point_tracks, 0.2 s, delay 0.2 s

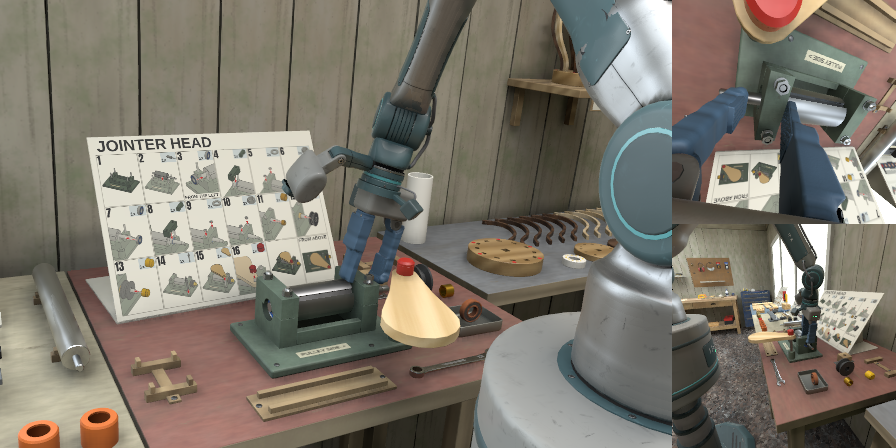R 23 77 1054, -30 94 16, -82 -17 -55, 45. Base. Camera 1283, 8 -95 -30
0: (373.6, 200.1, 1.035)
1: (365.9, 274.4, 1.072)
2: (332.9, 269.1, 1.036)
base: (0.000, 0.000, 0.000)

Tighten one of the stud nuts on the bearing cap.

0: (367.8, 190.7, 1.016)
1: (379.9, 265.1, 1.073)
2: (321.2, 263.8, 1.015)
